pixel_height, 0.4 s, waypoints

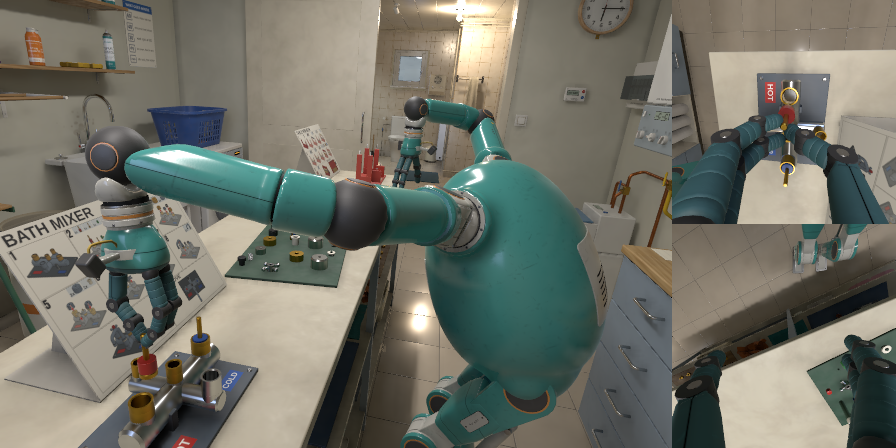R 250 300 1318, 0 100 1, -58 1 -82, 126, tips 0 -75 146, 12 74 147, -12 74 147. L -240 329 479, 9 99 -12, -96 12 27, 0, tips 0 8 145, 12 -9 146, -12 -5 145. Base. Camera 501, 1 33 95, 100 -5 0

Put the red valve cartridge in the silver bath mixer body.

R407182201 L137353150504500501500t500497499i500507497m500500499 B500500500
